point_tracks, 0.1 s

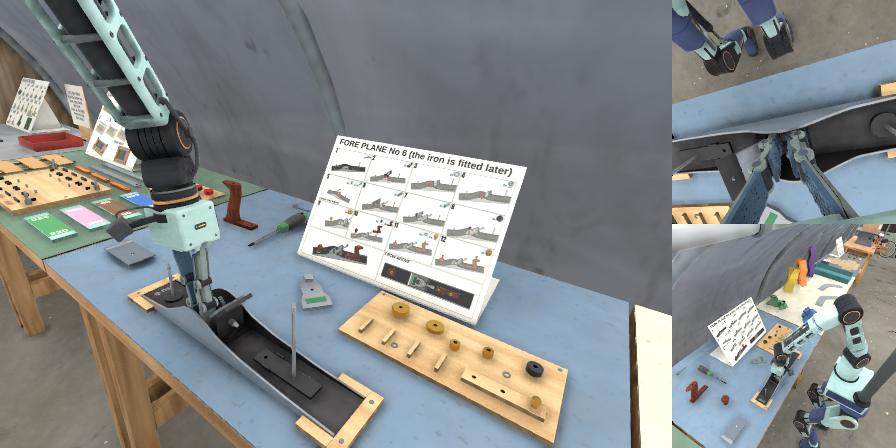R -214 142 587, 11 95 30, -80 -9 60, 9. Base. Camera 423, 4 -91 -41
0: (186.3, 241.7, 0.551)
1: (208.8, 312.9, 0.578)
2: (198.3, 308.6, 0.596)
base: (0.000, 0.000, 0.000)

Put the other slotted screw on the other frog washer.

0: (186.2, 242.4, 0.553)
1: (207.0, 312.6, 0.582)
2: (199.8, 309.7, 0.594)
